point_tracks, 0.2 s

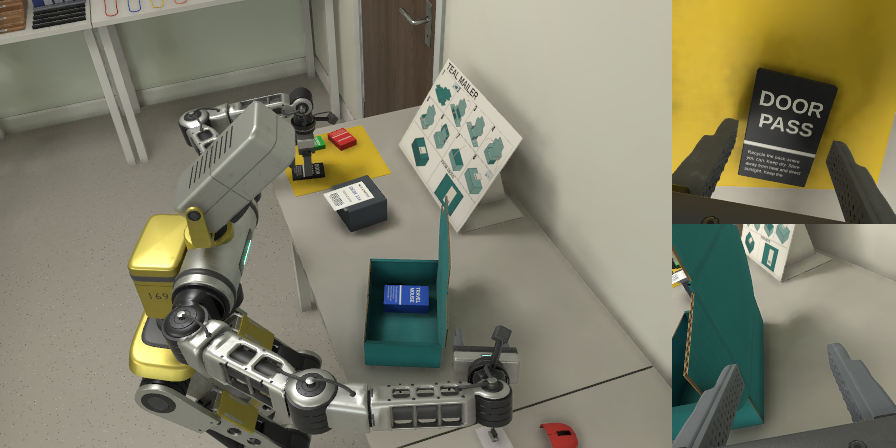R 271 213 1242, 10 -35 93, 99 1 -11, 66. L -82 -176 1914, 5 74 67, 11 67 -74, 69. Base. Camera 1187, -6 -74 -67
0: (485.5, 371.0, 1.131)
1: (455.5, 334.8, 1.247)
2: (501.6, 336.2, 1.238)
10: (303.2, 128.1, 1.833)
11: (308.0, 171.9, 1.881)
12: (305.7, 153.5, 1.947)
base: (0.000, 0.000, 0.000)

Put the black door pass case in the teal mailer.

0: (485.7, 371.1, 1.131)
1: (455.7, 334.8, 1.247)
2: (501.9, 336.3, 1.238)
10: (303.6, 133.7, 1.846)
11: (308.3, 176.9, 1.894)
12: (306.1, 158.8, 1.959)
